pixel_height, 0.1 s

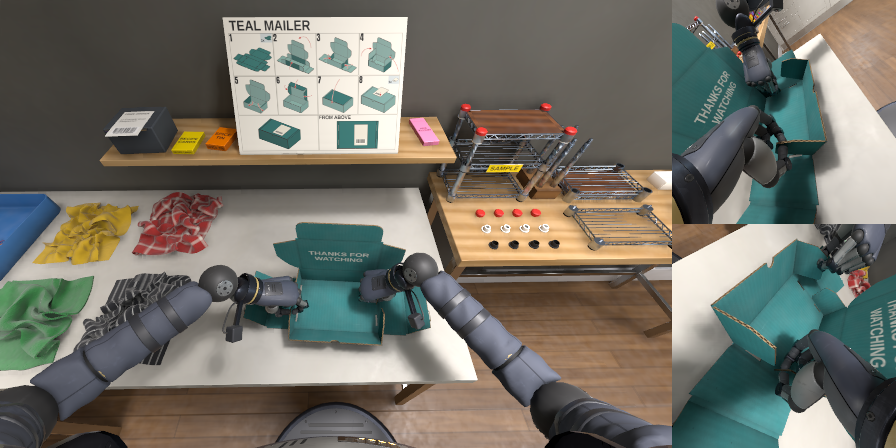R 112 716 319, 18 97 18, -98 17 4, 0, tips 16 36 107, 19 51 107, 7 45 59, -10 43 55, -22 42 50. L -111 675 266, 10 99 -1, -96 10 -27, 0, tips 16 -39 105, 19 -54 108, 6 -45 63, -10 -41 57, -21 -41 51. Base. Head 0 50. Camera 736, 0 77 64, 100 0 0

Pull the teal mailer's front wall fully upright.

R375300012498500500501t504515492i502491495m500499503r500500501l500500500 L293307048493497506501t504488494i502512493m500500500r499500500l500500500 B500500500 E499499
